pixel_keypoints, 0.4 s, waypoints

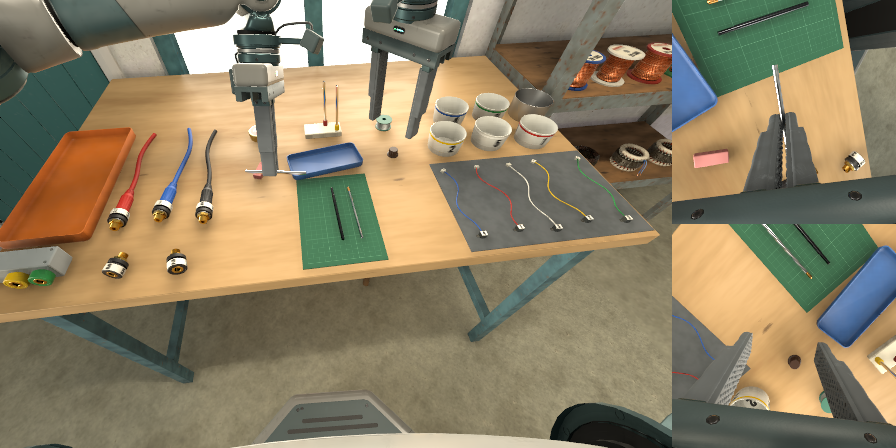R 103 -186 536, 0 61 80, -73 -54 42, 71. L -118 -101 536, -1 87 49, -3 49 -87, 5. Camera 453, 0 -61 -79

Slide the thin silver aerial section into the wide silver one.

R549279476544399477537363483 L394294528421400506419399497
